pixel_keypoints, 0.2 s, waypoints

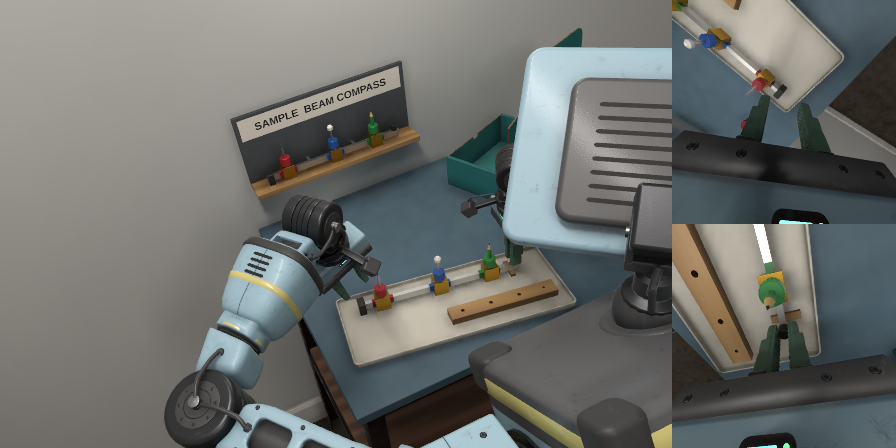R 349 62 1204, 16 76 63, -21 -60 77, 12. L 30 106 1073, 31 53 79, -72 67 -17, 35. Base. Camera 898, -17 -77 -62

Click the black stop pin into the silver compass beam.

R676484508677558511672547504 L494537501 B500500500
